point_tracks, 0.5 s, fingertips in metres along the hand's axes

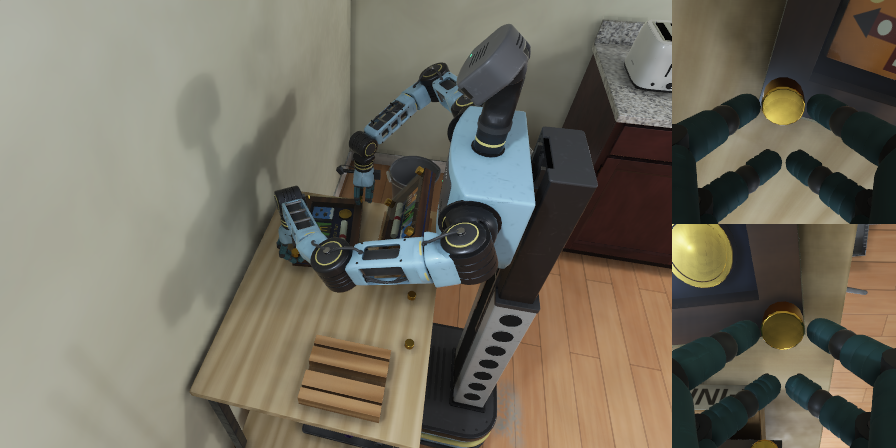R 99 -88 1491, 7 69 72, 22 -71 67, 27, tips 18 -22 130, 19 21 131, -19 9 126, -19 -10 127. L -120 95 1324, 3 72 69, 98 -14 11, 26, tips 20 21 130, 19 -22 132, -19 -9 127, -19 9 127. Base. Camera 1089, -2 -68 -73
0: (363.1, 169.5, 1.405)
1: (362.8, 201.7, 1.476)
2: (365.1, 192.5, 1.507)
3 thumb: (0.018, -0.022, 0.130)
4 index: (0.019, 0.021, 0.131)
5 middle: (-0.019, 0.009, 0.126)
6 ring: (-0.019, -0.010, 0.127)
10: (291.5, 226.0, 1.241)
11: (303.0, 253.3, 1.327)
12: (287.8, 255.6, 1.322)
13 thumb: (0.020, 0.021, 0.130)
14 index: (0.019, -0.022, 0.132)
15 middle: (-0.019, -0.009, 0.127)
16 ring: (-0.019, 0.009, 0.127)
base: (0.000, 0.000, 0.000)

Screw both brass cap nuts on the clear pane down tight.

0: (363.0, 169.5, 1.406)
1: (362.4, 202.9, 1.472)
2: (365.3, 191.4, 1.511)
3 thumb: (0.018, -0.027, 0.131)
4 index: (0.019, 0.027, 0.131)
5 middle: (-0.019, 0.027, 0.131)
6 ring: (-0.019, -0.027, 0.131)
10: (291.5, 226.0, 1.242)
11: (304.8, 253.1, 1.328)
12: (285.9, 256.0, 1.322)
13 thumb: (0.018, 0.027, 0.131)
14 index: (0.019, -0.027, 0.131)
15 middle: (-0.019, -0.026, 0.131)
16 ring: (-0.019, 0.026, 0.131)
